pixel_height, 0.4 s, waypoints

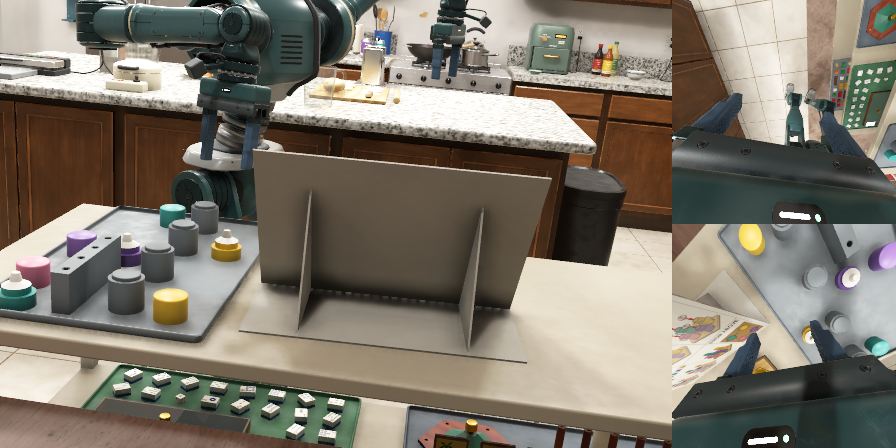R -155 278 1230, -7 99 -12, -87 0 49, 70. L 288 184 1960, 0 100 0, -47 0 -88, 110. Base. Camera 494, 2 29 96, 100 -8 0

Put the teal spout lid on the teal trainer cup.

R134162213494491503500 L444072310 B500500500
